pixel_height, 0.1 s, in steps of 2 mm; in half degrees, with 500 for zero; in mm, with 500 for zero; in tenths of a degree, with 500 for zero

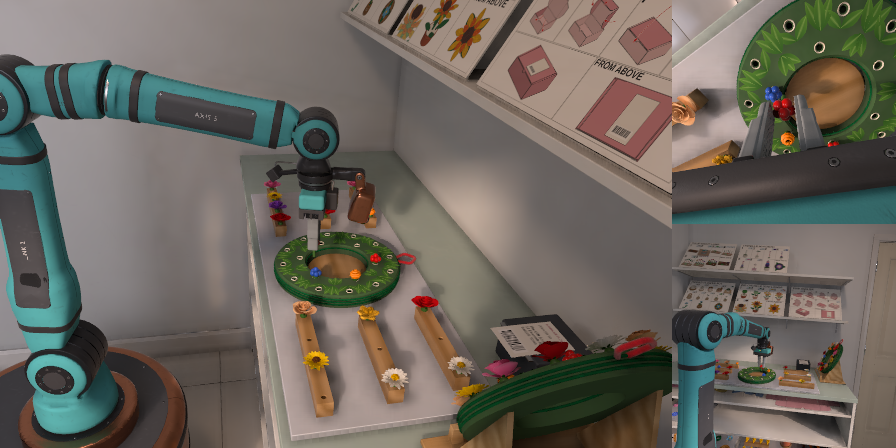R -22 542 970, 1 100 -1, 9 1 100, 23. Base. Camera 1499, 2 46 89, 100 -4 0

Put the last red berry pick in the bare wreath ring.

R302234472501500500494
